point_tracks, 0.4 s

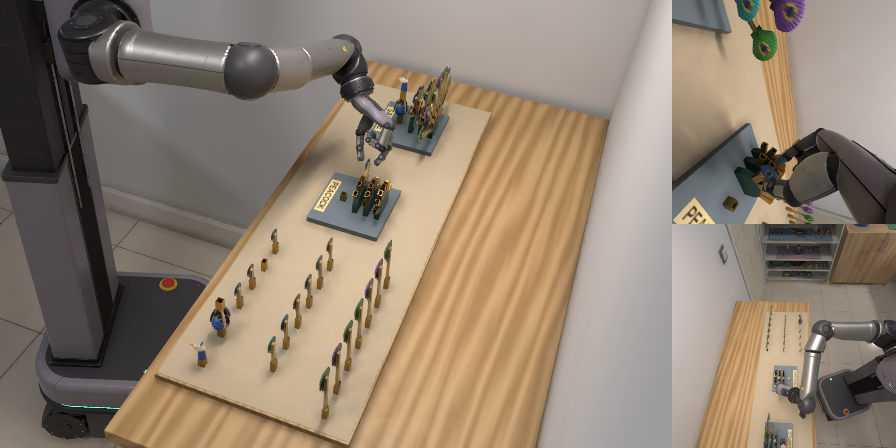R 64 -126 1513, -25 95 18, 92 29 -27, 10, tips 13 23 105, 14 55 105, 5 37 57, -8 34 53. Base. Camera 1015, 6 -74 -67
0: (384.9, 94.3, 1.492)
1: (361.3, 154.4, 1.517)
2: (376.1, 158.6, 1.509)
3: (0.013, 0.023, 0.105)
4: (0.014, 0.055, 0.105)
5: (0.005, 0.037, 0.057)
6: (-0.008, 0.034, 0.053)
base: (0.000, 0.000, 0.000)

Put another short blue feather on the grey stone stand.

0: (367.6, 95.6, 1.439)
1: (345.1, 157.4, 1.475)
2: (360.4, 161.8, 1.467)
3: (0.012, 0.023, 0.105)
4: (0.013, 0.055, 0.105)
5: (0.005, 0.037, 0.060)
6: (-0.008, 0.034, 0.055)
